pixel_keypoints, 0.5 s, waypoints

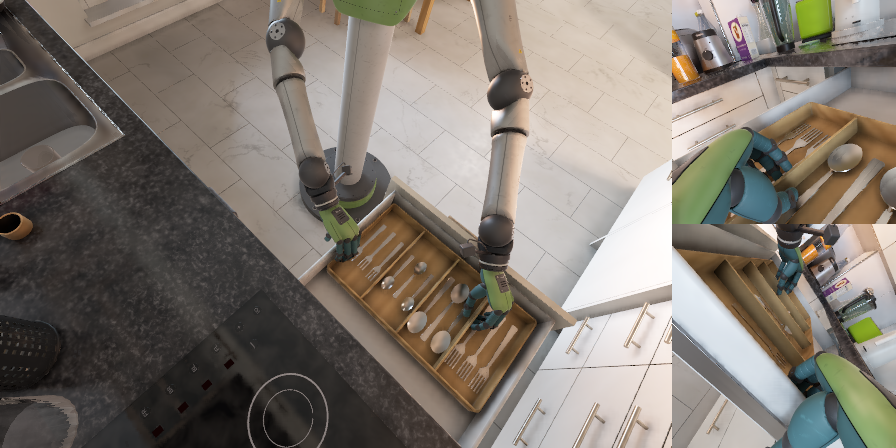R 20 68 838, -8 73 68, 73 51 -46, 57, tips 15 -12 123, 22 59 126, 4 60 126, -13 61 122, -28 62 109. L 329 227 770, -33 71 62, -43 -70 57, 14, tips 15 -34 124, 21 -68 125, 4 -58 125, -12 -52 122, -28 -56 110. Camera 801, 6 -44 -90

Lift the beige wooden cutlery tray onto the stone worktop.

R507481506494522502512542509t500500500i498498499m501496498r501494497l500500500 L669599496634637491639647502t502484495i500507498m500505498r500495500l500497500
